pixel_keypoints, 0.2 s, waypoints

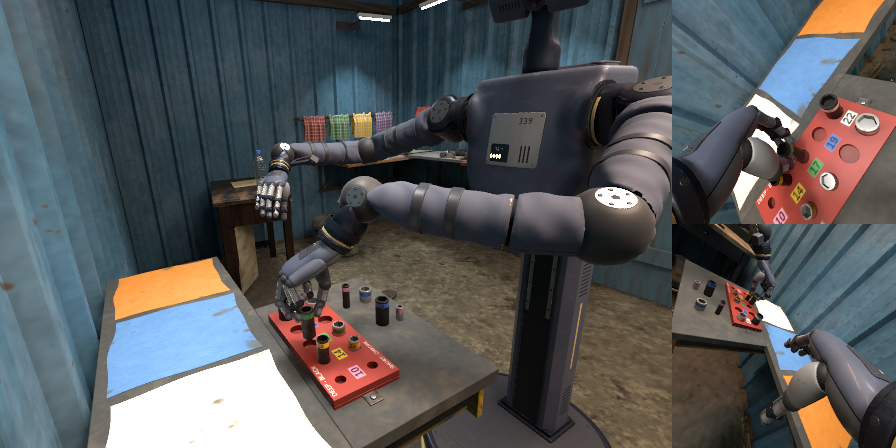R -157 -25 984, 2 100 -5, -10 -5 -99, 96, tips 15 -12 123, 21 106 124, 4 106 125, -13 107 122, -28 104 102. L -51 152 621, 6 95 30, 99 -8 6, 16, tips 15 -31 124, 25 -60 125, 6 -63 125, -10 -43 56, -22 -42 51. Base. Camera 1207, -5 -95 -29

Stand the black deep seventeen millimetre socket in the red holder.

R442421500t500500500i500500500r500500500l500500500 L465541506476635505465636506t502482494i498509497m500508497r500500500l501500500 B500500500
